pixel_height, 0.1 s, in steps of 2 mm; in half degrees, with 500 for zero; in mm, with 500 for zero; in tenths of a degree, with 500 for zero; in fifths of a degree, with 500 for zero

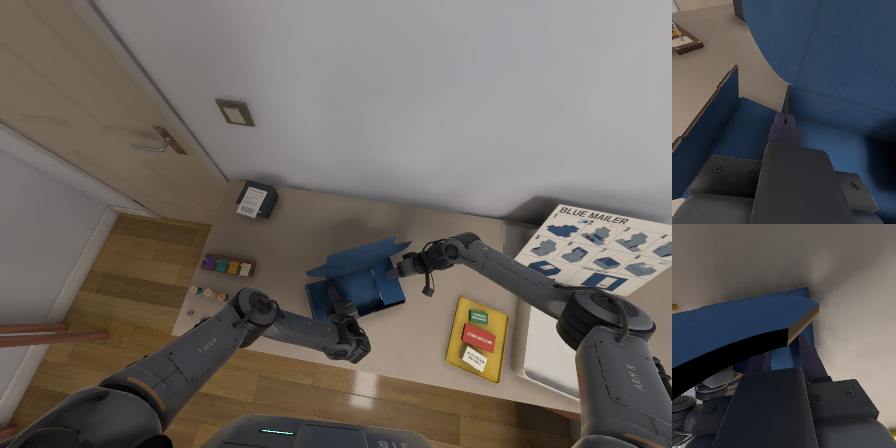R 205 888 153, -49 86 -11, 84 50 22, 41. L -12 912 96, -34 49 81, 92 0 39, 2. Base. Head 5 69. Camera 1841, 0 93 36, 100 0 0

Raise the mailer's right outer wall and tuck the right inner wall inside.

R391274473508503488492 L331290464504501501498 B500500500 E501500
